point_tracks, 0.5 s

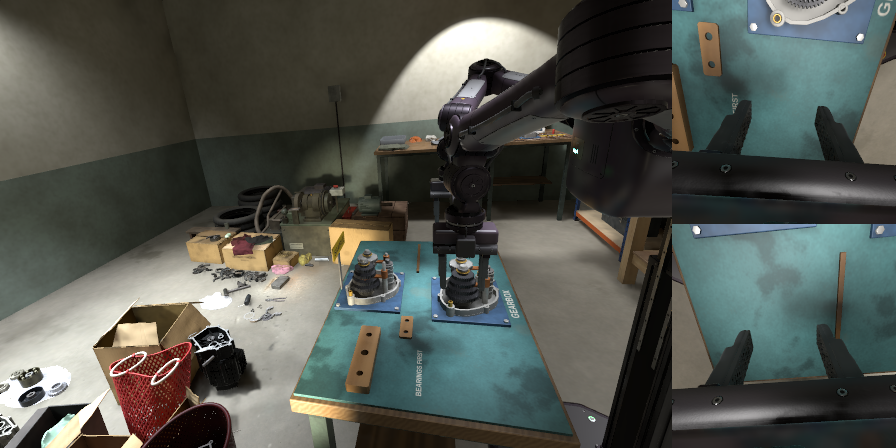R 331 -12 966, 9 93 35, -96 0 26, 60. L 250 116 658, 10 93 36, 96 0 -27, 60. Base. Camera 508, -10 -93 -35
0: (449.8, 178.5, 0.924)
1: (463.4, 218.9, 0.956)
2: (434.4, 218.9, 0.977)
10: (463.1, 225.4, 0.616)
11: (482.6, 282.4, 0.648)
12: (439.8, 280.5, 0.669)
base: (0.000, 0.000, 0.000)

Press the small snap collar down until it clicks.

0: (449.8, 178.6, 0.924)
1: (463.3, 218.9, 0.955)
2: (434.4, 219.0, 0.976)
10: (463.4, 232.6, 0.582)
11: (484.0, 292.5, 0.614)
12: (438.9, 290.1, 0.635)
